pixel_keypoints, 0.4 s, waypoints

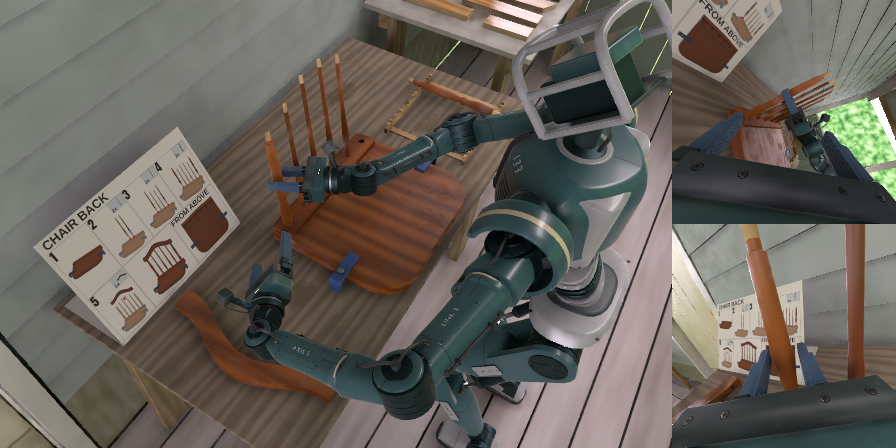R -142 -105 1387, -99 -2 13, 10 -74 67, 36. L -136 63 1240, -2 -72 69, 57 -57 -59, 110. Base. Camera 1951, 1 -63 -78

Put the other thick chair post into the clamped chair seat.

R498431498445445496450417500 L431613500 B500500500
